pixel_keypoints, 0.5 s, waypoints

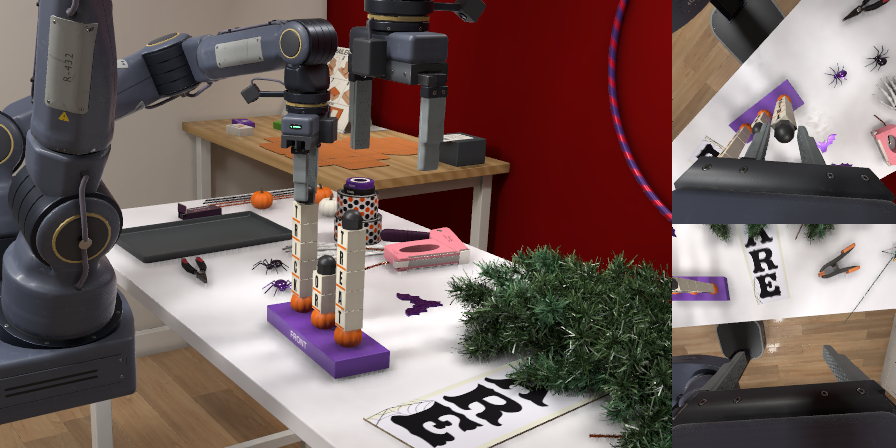R 59 -80 973, -3 96 27, 54 25 -80, 110. L -47 -53 1428, -2 96 27, 25 -26 93, 38. Base. Camera 571, 3 -96 -27

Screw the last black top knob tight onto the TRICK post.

R560211500 L470334500464442500475455501 B500500500
